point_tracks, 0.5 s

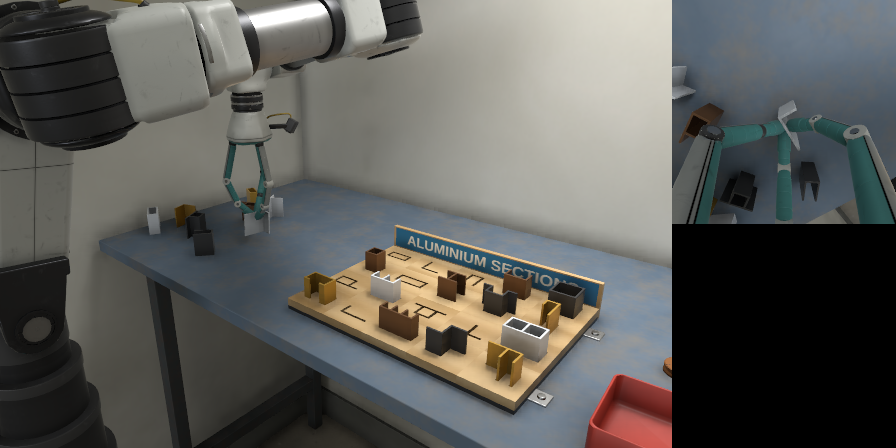R -161 -22 1080, 2 94 35, -32 33 -89, 0, tips 0 -5 199, 8 5 199, -5 3 199. Base. Camera 1217, -2 -94 -35
0: (249.9, 152.7, 1.038)
1: (256.6, 210.2, 1.089)
2: (252.0, 213.4, 1.071)
3: (0.000, -0.005, 0.199)
4: (0.008, 0.005, 0.199)
5: (-0.005, 0.003, 0.199)
base: (0.000, 0.000, 0.000)

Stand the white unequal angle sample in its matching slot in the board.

0: (268.7, 140.7, 0.932)
1: (272.9, 204.8, 0.984)
2: (273.4, 208.3, 0.966)
3: (0.000, 0.002, 0.197)
4: (-0.001, -0.001, 0.196)
5: (0.004, -0.002, 0.195)
